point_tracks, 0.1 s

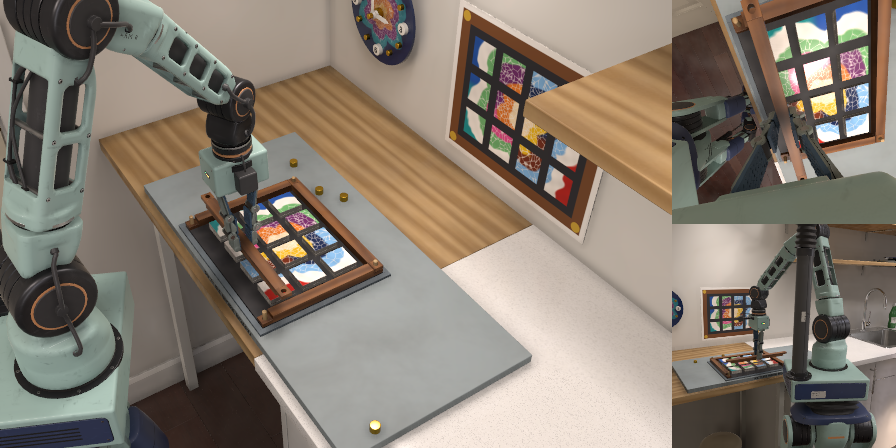R -162 20 1346, 1 75 66, 85 -36 40, 19. Base. Camera 1000, 0 -76 -65
0: (235.2, 179.8, 1.267)
1: (231.5, 238.6, 1.338)
2: (251.5, 230.5, 1.354)
base: (0.000, 0.000, 0.000)

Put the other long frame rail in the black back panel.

0: (218.6, 185.0, 1.267)
1: (217.7, 242.5, 1.339)
2: (232.9, 236.4, 1.351)
